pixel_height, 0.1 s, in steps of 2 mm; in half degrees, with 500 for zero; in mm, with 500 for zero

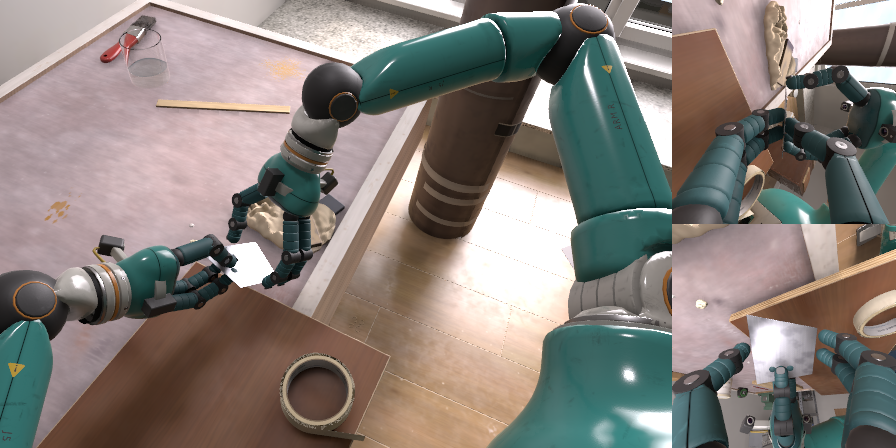R -73 521 368, -39 85 -36, 68 0 -74, 75, tips 0 -47 146, 12 46 147, -12 45 147. L -109 513 342, 61 53 59, 39 -85 35, 0, tips 0 7 144, 12 -6 146, -12 -6 146. Camera 1378, 5 77 63, 100 -7 0

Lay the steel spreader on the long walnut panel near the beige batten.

R257249432500500500499t500500500i500500500m500500500 L224265433t500482490i500514493m500514493
